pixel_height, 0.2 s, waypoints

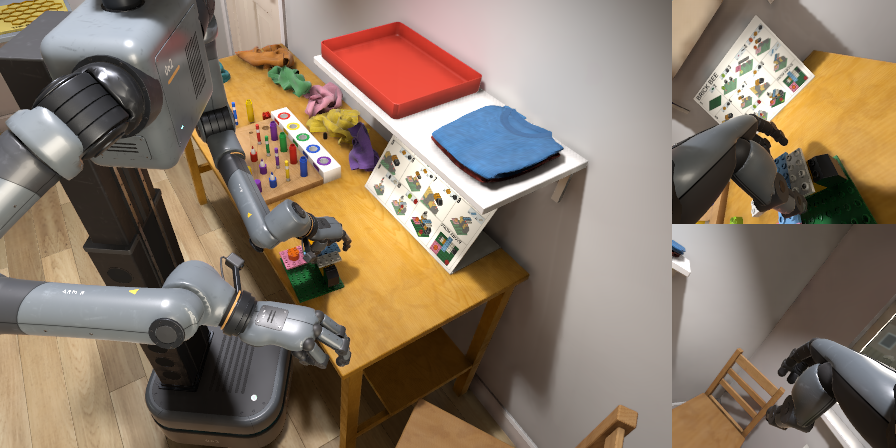R -15 667 366, 46 88 -10, 85 -47 -22, 44, tips 17 16 124, 26 77 125, 6 77 125, -13 40 67. L -13 944 805, -4 99 14, -84 4 -54, 49, tips 17 -2 124, 28 -91 125, 6 -44 75, -13 -40 67. Base. Camera 1045, 0 72 69, 100 -1 0

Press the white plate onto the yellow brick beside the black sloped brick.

R323351378500500500501t500499500i500500500r500500499 L327250103496497499496t500497497i500506493m500500500r500500500
